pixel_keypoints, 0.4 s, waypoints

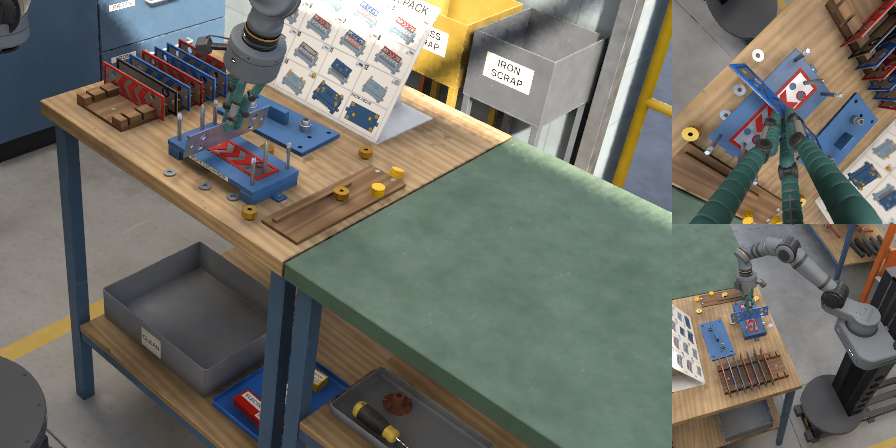R -195 -189 1747, -32 64 70, -66 -68 32, 9. Base. Camera 1812, 10 -82 -57

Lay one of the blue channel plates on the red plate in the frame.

R411284503397361503390351502 B500500500
